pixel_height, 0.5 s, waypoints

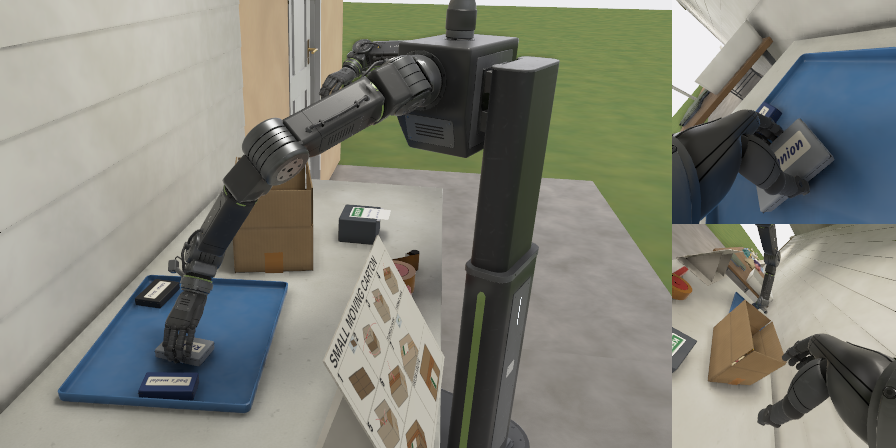R 3 393 1859, -32 93 -20, -46 -33 -82, 70, tips 13 -2 104, 17 80 105, 4 81 105, -10 82 102, -23 82 89. L -305 721 1028, 0 100 0, 32 0 95, 60, tips 14 -3 105, 17 -75 105, 3 -75 105, -11 -75 102, -24 -73 91. Base. Camera 746, 1 40 92, 100 -1 0

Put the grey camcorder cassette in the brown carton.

R334102354t500500500m500500500r499501500l500501500 L185295124499537499485t500459491i500523497m500512498r501507500l500501500 B500500500
